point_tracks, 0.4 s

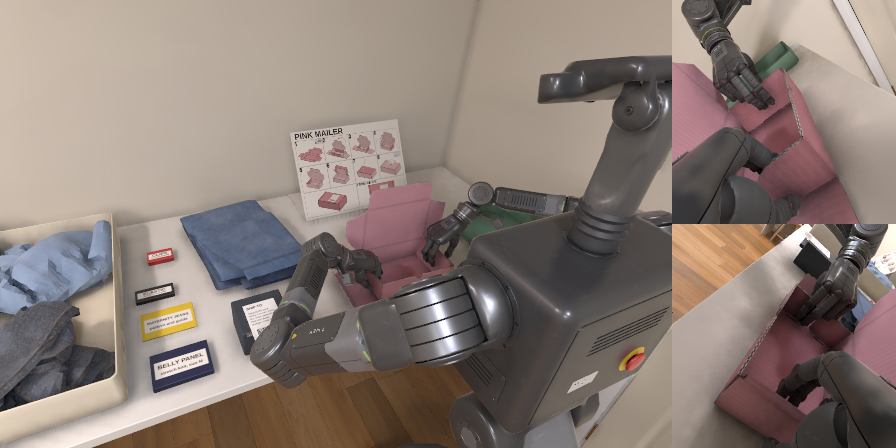R 301 104 1192, -8 82 56, -92 15 -36, 31, tips 15 24 124, 24 70 126, 6 70 125, -10 40 62, -22 40 56. L 96 168 1121, 19 73 66, -88 43 -22, 0, tips 18 -42 123, 25 -53 126, 8 -54 126, -10 -43 56, -21 -41 51. Base. Camera 791, 5 -82 -57
0: (447.0, 225.0, 1.125)
1: (444.4, 256.8, 1.201)
2: (430.0, 260.0, 1.183)
3: (0.015, 0.024, 0.124)
4: (0.024, 0.070, 0.126)
5: (0.006, 0.070, 0.125)
6: (-0.010, 0.040, 0.062)
7: (-0.022, 0.040, 0.056)
10: (363.6, 254.3, 1.042)
11: (366.7, 285.4, 1.119)
12: (372.9, 282.1, 1.124)
13: (0.018, -0.042, 0.123)
14: (0.025, -0.053, 0.126)
15: (0.008, -0.054, 0.126)
16: (-0.010, -0.043, 0.056)
17: (-0.021, -0.041, 0.051)
base: (0.000, 0.000, 0.000)

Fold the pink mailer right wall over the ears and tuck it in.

0: (448.1, 220.8, 1.118)
1: (449.5, 252.3, 1.200)
2: (426.4, 257.2, 1.170)
3: (0.015, 0.010, 0.124)
4: (0.024, 0.086, 0.125)
5: (0.006, 0.086, 0.125)
6: (-0.010, 0.040, 0.066)
7: (-0.022, 0.040, 0.059)
10: (363.0, 257.9, 1.050)
11: (366.3, 289.5, 1.124)
12: (372.4, 286.2, 1.129)
13: (0.019, -0.069, 0.109)
14: (0.019, -0.035, 0.117)
15: (0.005, -0.039, 0.117)
